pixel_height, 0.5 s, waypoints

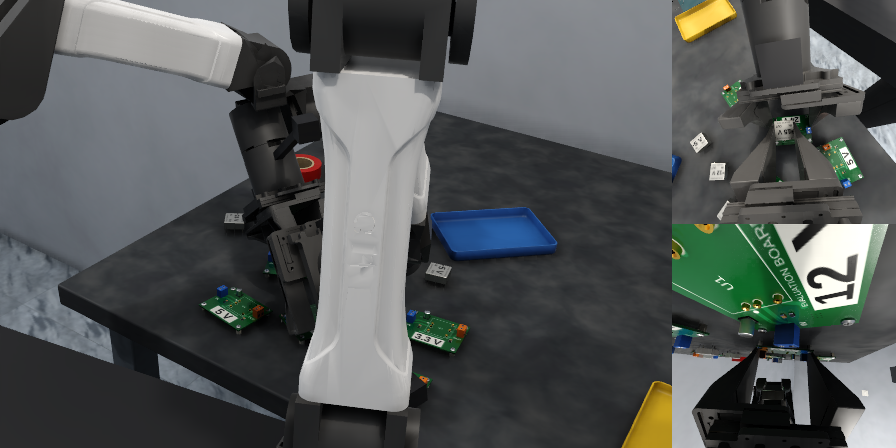R 2 506 684, -40 64 66, -86 0 -51, 64. L 1 450 704, 34 77 -54, -87 3 -50, 24. Camera 520, 2 49 87, 100 -4 0

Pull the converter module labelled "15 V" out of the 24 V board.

R319318013500500502511 L310261064509499509495
